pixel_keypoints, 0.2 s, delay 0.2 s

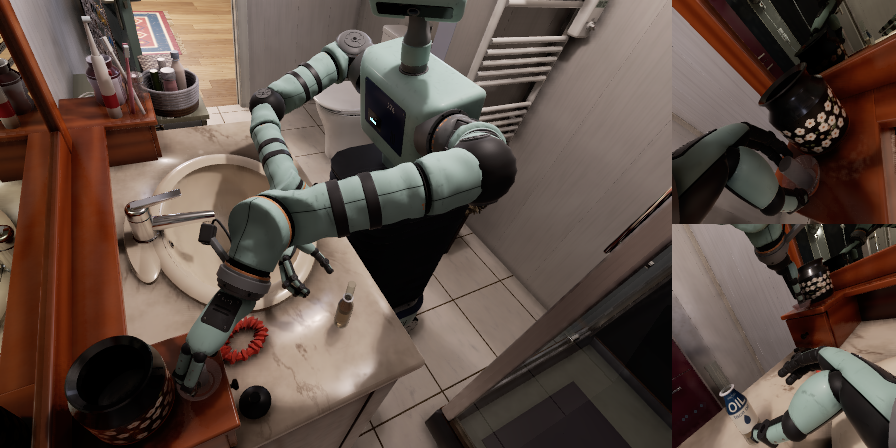R -38 105 674, 66 75 -7, -62 49 -61, 58, tips 13 4 105, 20 74 105, 5 75 105. L -171 181 458, -29 77 57, 25 -51 82, 35, tips 12 -16 104, 20 -63 105, 5 -64 105. Camera 632, 14 -69 -71

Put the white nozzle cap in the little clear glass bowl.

R438511500493563502464601497t500500500i500500500m500500500 L377605475380671484354728473t500500500i500500500m501500500
